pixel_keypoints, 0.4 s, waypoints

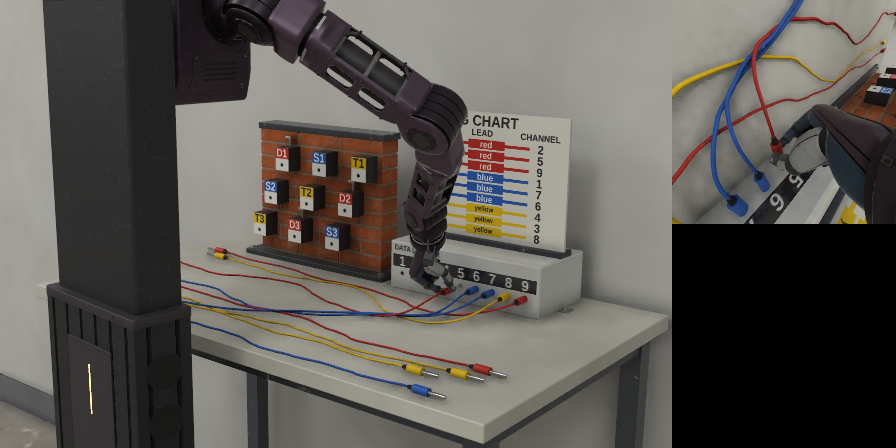R 209 122 1868, 69 61 40, -67 32 66, 3, tips 13 28 104, 13 49 105, 6 38 52, -9 35 47, -18 35 43. Base. Camera 561, 0 -98 -22

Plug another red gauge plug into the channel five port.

R569537502614591503607595501t501513496i502487495m500500501r500499501l500500500 B500500500
